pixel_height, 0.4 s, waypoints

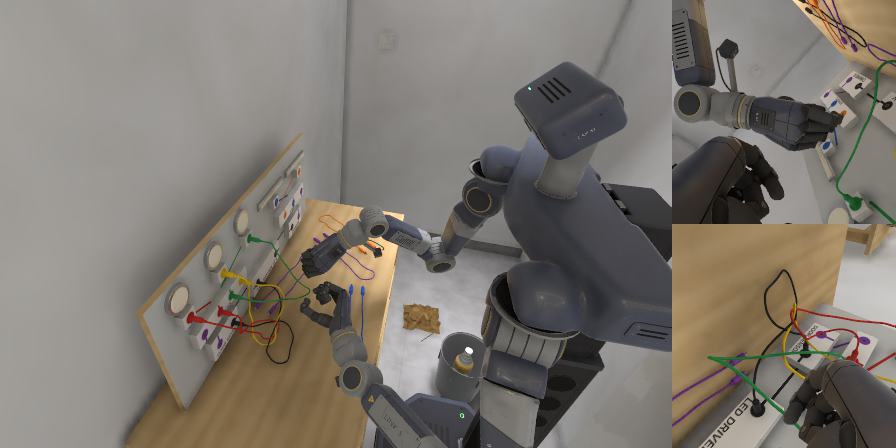R -68 712 784, -71 49 51, -39 33 -86, 11, tips 17 28 107, 18 65 108, 6 44 74, -10 40 66, -21 39 60. L -51 639 589, -84 -16 52, -53 0 -85, 11, tips 18 -29 107, 18 -66 108, 6 -44 74, -10 -40 66, -22 -39 60. Base. Camera 878, 1 59 80, 100 -2 0

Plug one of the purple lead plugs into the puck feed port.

R319237166473524476501t500500499i500500500m500500500r500500499l501500500 L309292231503503503501t500500500i500500500m500500500r500500500l500500500 B500500500
